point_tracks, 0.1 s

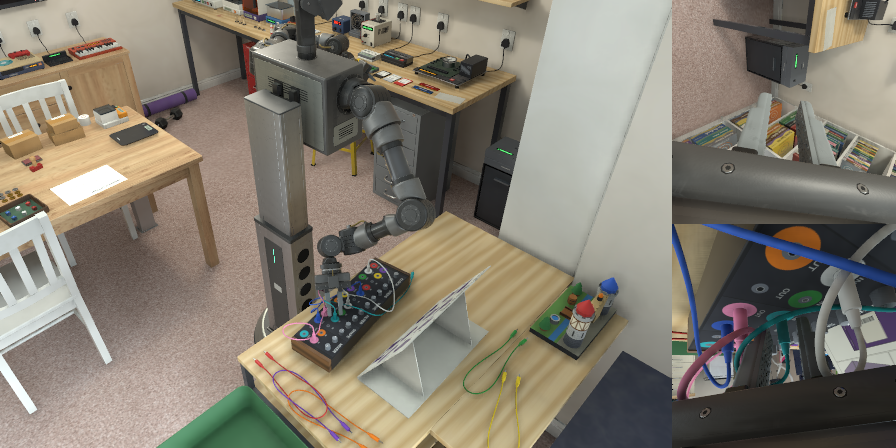R -3 278 1649, 9 99 -9, 99 -8 11, 24. L 158 -644 2365, 58 18 80, 56 -80 -22, 25. Base. Camera 2115, -2 -79 -62
0: (330.8, 272.8, 1.659)
1: (327.1, 311.3, 1.646)
2: (340.9, 310.0, 1.651)
10: (355.3, 70.5, 2.270)
11: (372.5, 77.3, 2.360)
12: (366.9, 85.7, 2.370)
base: (0.000, 0.000, 0.000)

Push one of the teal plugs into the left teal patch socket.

0: (330.4, 272.8, 1.659)
1: (326.6, 311.3, 1.646)
2: (340.6, 310.0, 1.651)
10: (355.2, 70.6, 2.270)
11: (372.5, 77.3, 2.360)
12: (366.8, 85.7, 2.370)
